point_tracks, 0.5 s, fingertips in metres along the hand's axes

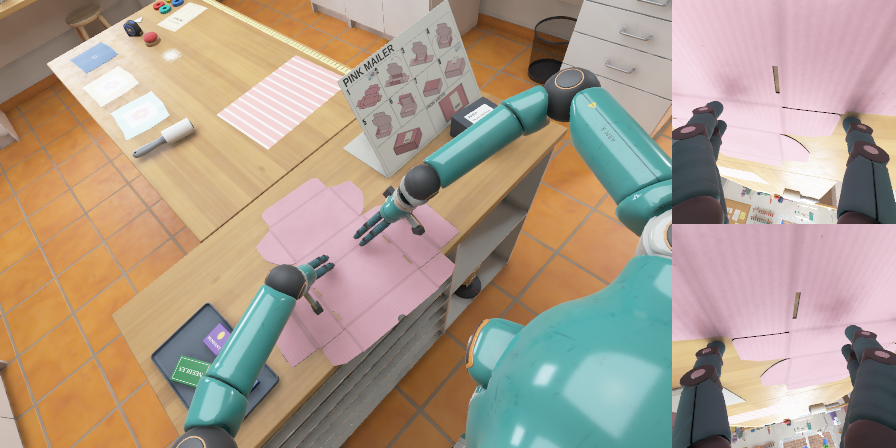R 117 -3 987, -24 34 91, -75 53 -40, 126, tips 0 -76 145, 12 74 146, -12 74 146. L -78 137 936, 6 12 99, -79 61 -2, 126, tips 0 76 145, 12 -74 147, -12 -74 147. Base. Camera 1697, -18 -54 -82
0: (399.1, 203.6, 0.878)
1: (400.1, 206.9, 1.016)
2: (360.1, 237.4, 0.958)
3 thumb: (0.000, -0.076, 0.145)
4 index: (0.012, 0.074, 0.146)
5 middle: (-0.012, 0.074, 0.146)
10: (294.8, 281.1, 0.817)
11: (278.9, 298.2, 0.934)
12: (326.9, 261.3, 0.938)
13 thumb: (0.000, 0.076, 0.145)
14 index: (0.012, -0.074, 0.147)
15 middle: (-0.012, -0.074, 0.147)
base: (0.000, 0.000, 0.000)

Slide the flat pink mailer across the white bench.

0: (408.4, 212.1, 0.859)
1: (406.5, 215.2, 0.998)
2: (368.3, 248.1, 0.935)
3 thumb: (0.000, -0.074, 0.146)
10: (310.4, 295.4, 0.791)
11: (292.2, 313.0, 0.907)
12: (339.3, 272.0, 0.914)
13 thumb: (0.000, 0.075, 0.145)
